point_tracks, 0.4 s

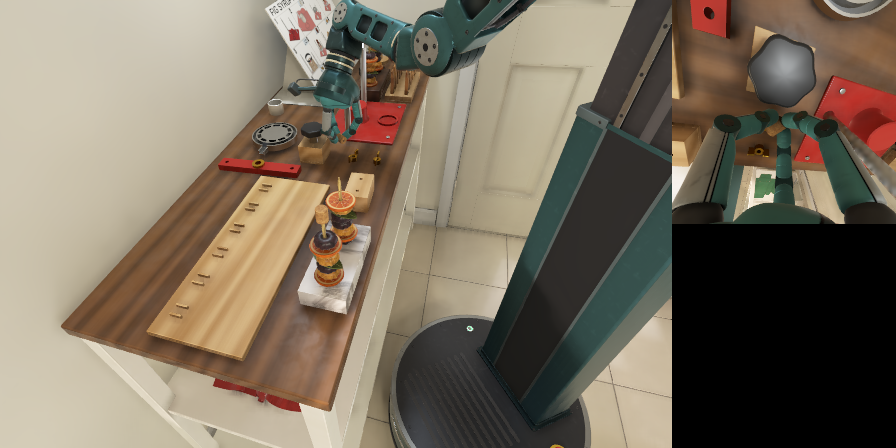R 5 -215 892, 3 63 78, 50 -68 53, 10, tips 0 -17 152, 5 3 152, -15 8 153. Base. Camera 1356, -7 -73 -69
0: (335.5, 86.8, 0.799)
1: (334.0, 136.2, 0.884)
2: (340.2, 129.3, 0.900)
3: (0.000, -0.017, 0.152)
4: (0.005, 0.003, 0.152)
5: (-0.015, 0.008, 0.153)
base: (0.000, 0.000, 0.000)

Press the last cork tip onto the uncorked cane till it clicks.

0: (335.0, 80.7, 0.789)
1: (334.6, 130.2, 0.876)
2: (338.8, 125.5, 0.887)
3: (-0.001, -0.009, 0.148)
4: (0.002, 0.000, 0.150)
5: (-0.006, -0.001, 0.148)
